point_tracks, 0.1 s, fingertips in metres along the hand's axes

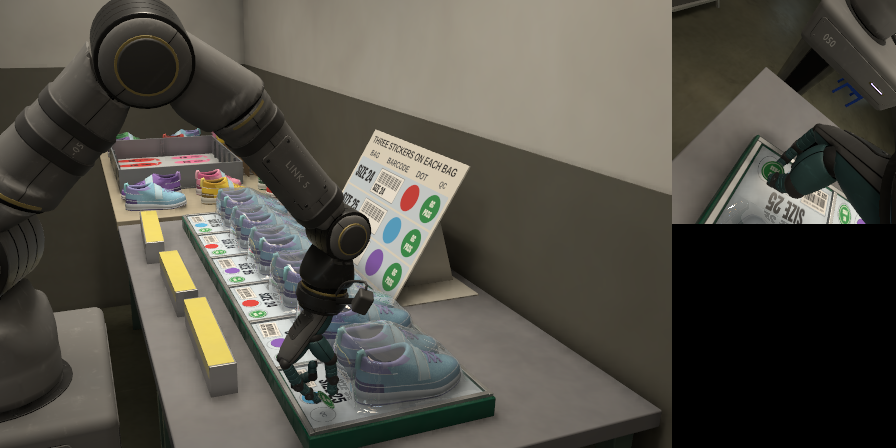R -17 216 868, 40 85 34, -91 42 -1, 2, tips 13 28 104, 13 50 106, 5 37 63. Base. Camera 505, 1 -95 -30
0: (282.5, 315.3, 0.828)
1: (329.6, 386.7, 0.869)
2: (313.9, 394.1, 0.868)
3 thumb: (0.013, 0.028, 0.104)
4 index: (0.013, 0.050, 0.106)
5 middle: (0.005, 0.037, 0.063)
base: (0.000, 0.000, 0.000)

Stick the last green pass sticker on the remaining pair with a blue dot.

0: (294.1, 318.7, 0.833)
1: (329.1, 395.3, 0.873)
2: (312.6, 400.8, 0.872)
3 thumb: (0.013, 0.028, 0.105)
